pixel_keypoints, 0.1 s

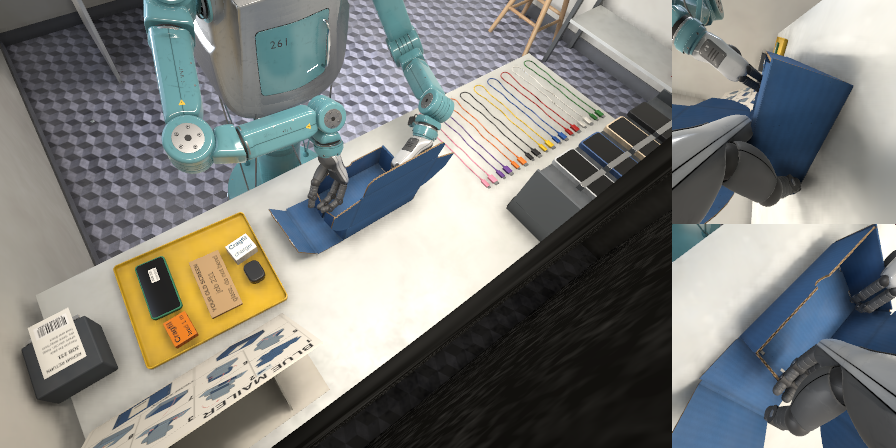R -43 -46 963, -45 87 21, 72 22 66, 14, tips 15 29 124, 20 58 124, 4 59 123. L 187 -94 1070, 12 87 49, 78 -39 49, 4, tips 15 -36 124, 23 -53 125, 4 -56 126. Base. Camera 890, 6 -49 -87

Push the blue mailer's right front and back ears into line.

R506409502474470502487476514t500500500i503518504m500510503 L567383500570445499566448502t503471487i497515493m501510495
